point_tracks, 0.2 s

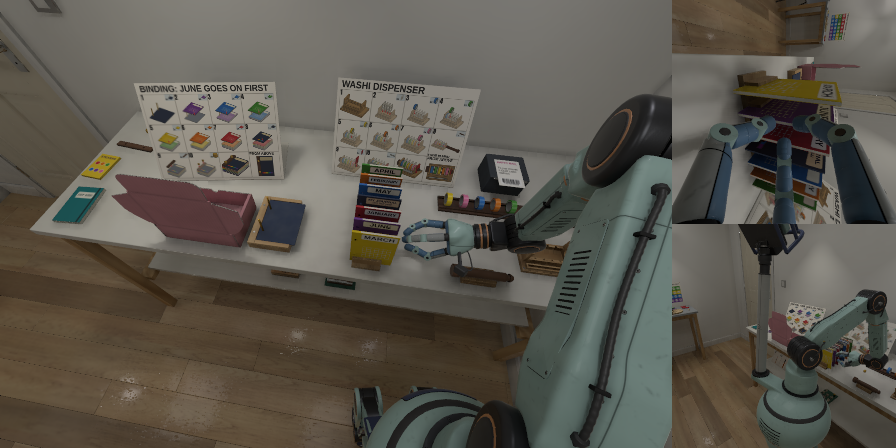R 188 40 720, -93 7 37, -21 -90 -37, 23, tips 0 -20 147, 17 10 147, -17 10 147. Base. Head 0 56. Camera 725, 0 -56 -83
0: (459.0, 236.2, 0.676)
1: (409.1, 246.0, 0.728)
2: (407.1, 231.1, 0.712)
3: (0.000, -0.020, 0.147)
4: (0.017, 0.010, 0.147)
5: (-0.017, 0.010, 0.147)
base: (0.000, 0.000, 0.000)
head: (-0.007, 0.980)

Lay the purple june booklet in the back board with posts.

0: (450.1, 236.5, 0.683)
1: (401.2, 246.1, 0.735)
2: (399.1, 231.5, 0.719)
head: (-0.006, 0.979)
